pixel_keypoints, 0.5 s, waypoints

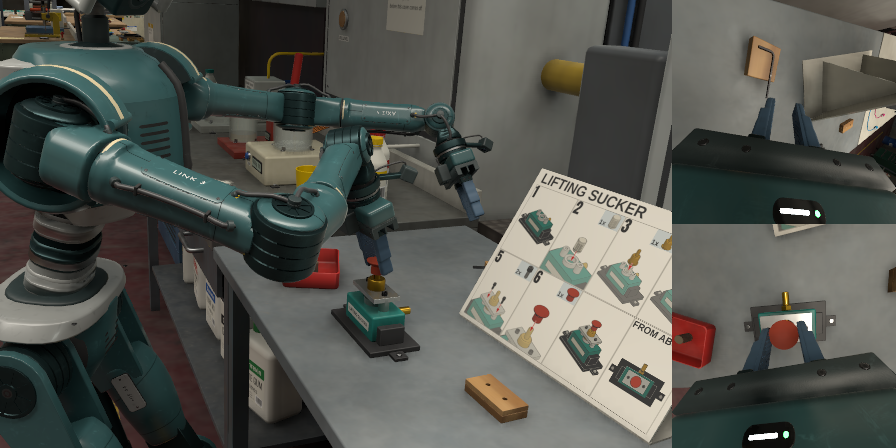R 69 62 1170, 24 86 46, 49 30 -82, 36. L 283 -23 1442, 33 93 -18, 7 -21 -97, 26. Base. Camera 547, 5 -95 -31

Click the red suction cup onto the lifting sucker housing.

R523463500528546507553570493 L616402500
